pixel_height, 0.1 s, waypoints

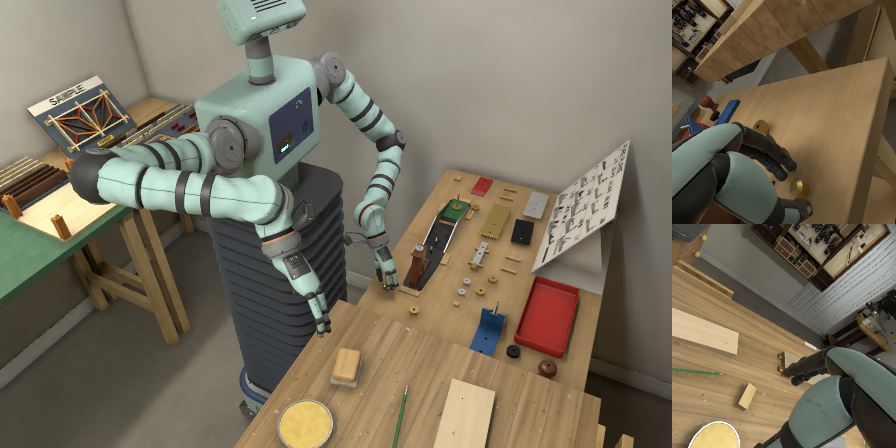R -74 662 579, 1 100 0, 52 0 -85, 81, tips 13 -10 103, 18 89 104, 3 90 105. L 93 1061 1020, -1 100 0, -52 0 85, 27, tips 13 -19 104, 20 -59 105, 5 -59 105. Base. Camera 1081, -3 63 77, 100 5 0

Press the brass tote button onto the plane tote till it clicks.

R309309420 L384284014500499499500t500499500i500501500 B500499500
